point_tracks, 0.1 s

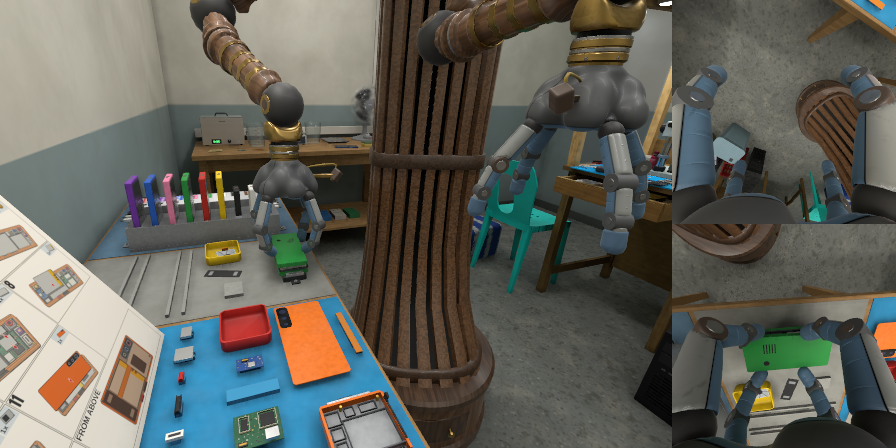R -106 40 727, -1 95 31, -49 26 -83, 79, tips 0 -50 178, 47 -3 177, -3 48 177, -53 1 179. L 310 -25 470, -2 93 38, -100 -2 1, 195, tips 0 110 179, 110 0 179, 0 -110 179, -110 0 179. Base. Camera 362, 2 -93 -37
0: (284.5, 187.1, 0.690)
1: (299.5, 234.6, 0.768)
2: (271.8, 248.5, 0.686)
3: (0.000, -0.050, 0.178)
4: (0.047, -0.003, 0.177)
5: (-0.003, 0.048, 0.177)
6: (-0.053, 0.001, 0.179)
10: (579.2, 116.7, 0.425)
11: (477.8, 204.0, 0.471)
12: (631.6, 207.3, 0.468)
13: (0.000, 0.110, 0.179)
14: (0.110, 0.000, 0.179)
15: (0.000, -0.110, 0.179)
16: (-0.110, 0.000, 0.179)
base: (0.000, 0.000, 0.000)

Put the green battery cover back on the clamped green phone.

0: (284.0, 189.8, 0.691)
1: (296.8, 237.7, 0.763)
2: (273.2, 249.8, 0.694)
3: (-0.001, -0.041, 0.176)
4: (0.041, 0.003, 0.175)
5: (0.001, 0.041, 0.175)
6: (-0.038, -0.008, 0.174)
10: (579.2, 117.0, 0.424)
11: (477.7, 204.4, 0.470)
12: (631.7, 207.7, 0.468)
